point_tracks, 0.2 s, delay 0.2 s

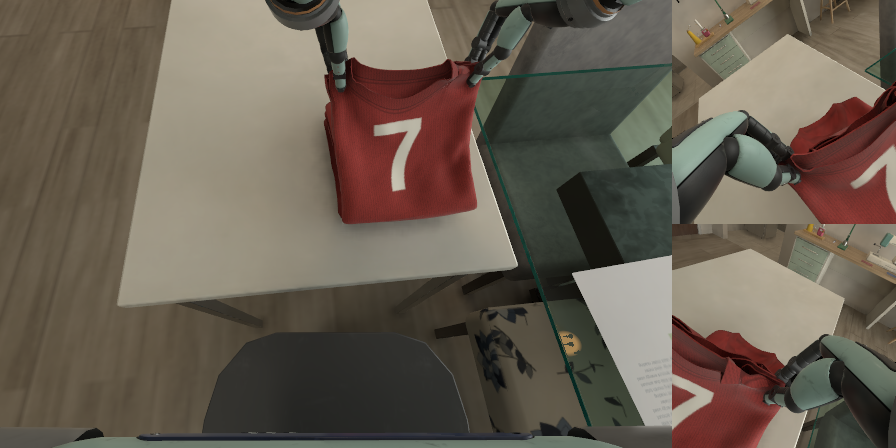R 177 -198 395, -36 56 75, -13 -82 55, 0, tips 14 28 106, 18 41 105, 3 40 106. L 7 -185 377, 25 51 82, 14 82 -55, 1, tips 9 -28 105, 18 -40 105, 3 -43 106. Base. Head 0 54. Camera 478, 0 -39 -92
0: (554.0, -40.7, 0.305)
1: (474.2, 75.1, 0.389)
2: (468.3, 66.7, 0.400)
3: (0.014, 0.028, 0.106)
4: (0.018, 0.041, 0.105)
5: (0.003, 0.040, 0.106)
10: (309.3, -45.4, 0.278)
11: (341.8, 78.7, 0.371)
12: (339.3, 69.5, 0.383)
13: (0.009, -0.028, 0.105)
14: (0.018, -0.040, 0.105)
15: (0.003, -0.043, 0.106)
base: (0.000, 0.000, 0.000)
head: (-0.002, 0.941)

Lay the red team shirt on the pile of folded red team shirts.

0: (530.8, -33.4, 0.335)
1: (465.7, 76.8, 0.410)
2: (459.8, 70.6, 0.423)
3: (0.020, 0.073, 0.077)
4: (0.014, 0.013, 0.087)
5: (0.006, 0.024, 0.096)
10: (307.8, -36.6, 0.311)
11: (339.7, 79.6, 0.395)
12: (337.6, 73.0, 0.408)
13: (0.019, -0.073, 0.077)
14: (0.014, -0.013, 0.087)
15: (0.005, -0.026, 0.095)
